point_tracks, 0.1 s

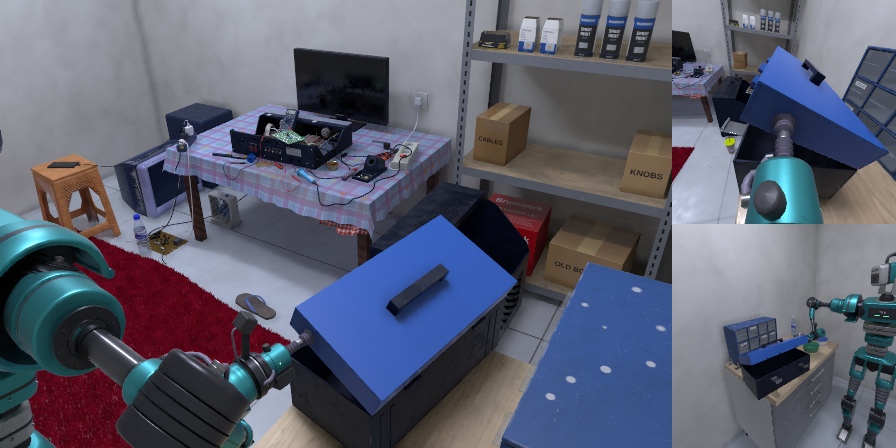R -44 181 893, 70 -38 60, 65 -1 -76, 0. Camera 813, -4 -86 -50
0: (248.9, 376.1, 0.820)
1: (304.1, 334.4, 0.900)
2: (311.6, 336.1, 0.885)

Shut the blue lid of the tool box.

0: (245.9, 382.3, 0.837)
1: (300.2, 341.6, 0.918)
2: (307.0, 341.8, 0.903)
